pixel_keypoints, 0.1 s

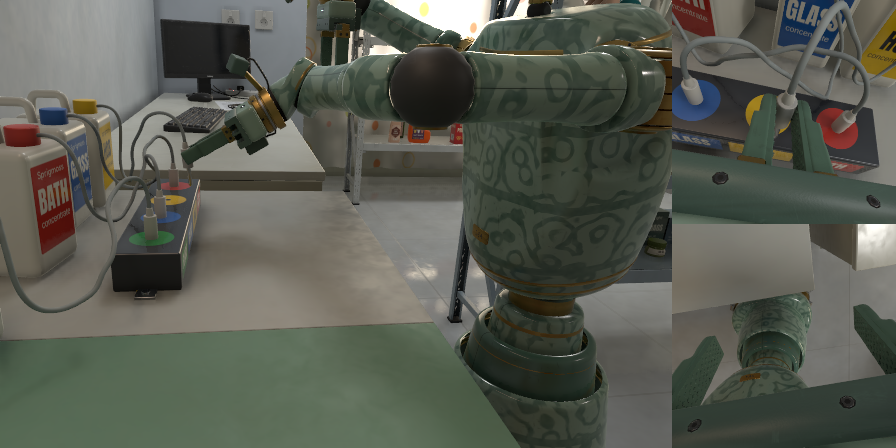R -6 -284 988, -5 94 32, -23 -33 92, 110. L -226 -109 823, -87 50 -1, -18 -31 93, 15. Camera 296, 5 -94 -32

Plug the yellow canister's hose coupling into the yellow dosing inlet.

L415351496345397483344401499
